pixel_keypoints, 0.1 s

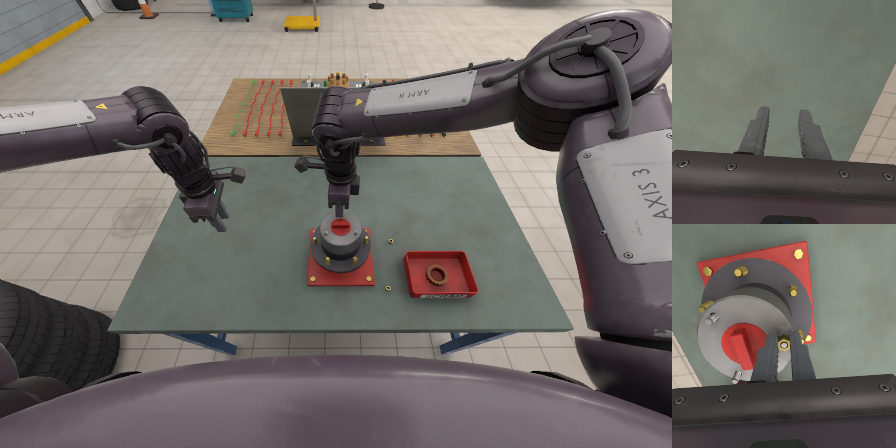R 10 -38 638, 1 57 82, 8 -82 57, 12. L -287 -7 604, 0 57 82, 9 82 -57, 30. Base. Head 0 55. Camera 686, 0 -57 -82

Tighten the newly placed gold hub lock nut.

R503429501501482508505475494 L364445499384507499388483499 B500500500 E501500
